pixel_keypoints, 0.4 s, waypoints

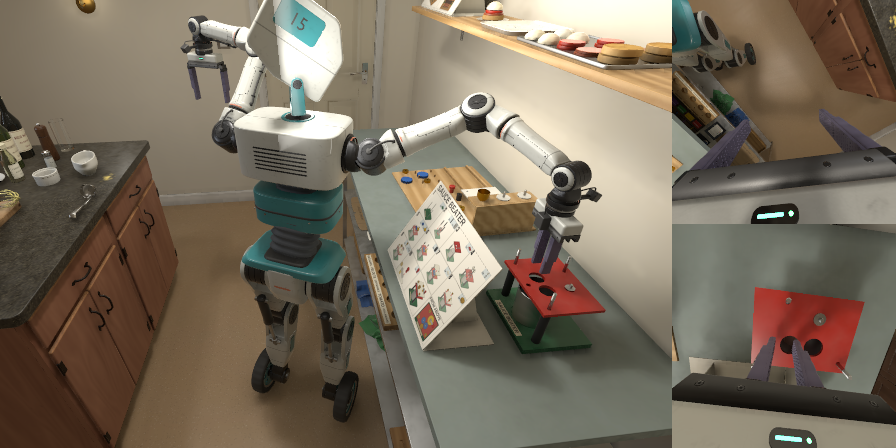R 540 105 1020, 4 82 57, 8 56 -82, 32. L -492 -503 1546, 1 83 56, -94 -19 29, 128. Base. Camera 835, -1 -83 -56

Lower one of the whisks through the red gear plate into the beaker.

R700469581689514574697531577 L371263500 B500500500
